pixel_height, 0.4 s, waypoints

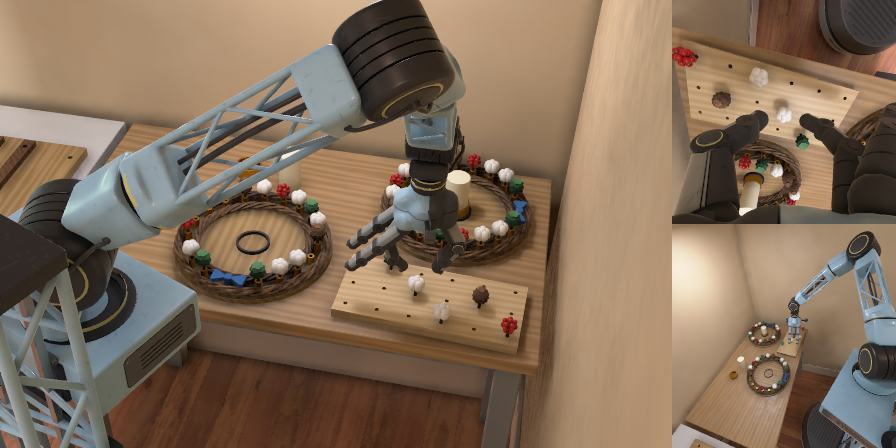R 165 1138 1269, -1 100 0, -100 -1 6, 42, tips 0 -34 176, 30 125 157, 0 32 178, -30 125 157. Base. Camera 1271, 1 64 77, 100 -1 0

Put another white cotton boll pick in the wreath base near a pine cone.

R445285117500508500499t500500500i500499500m500500500r500500500 B500500500
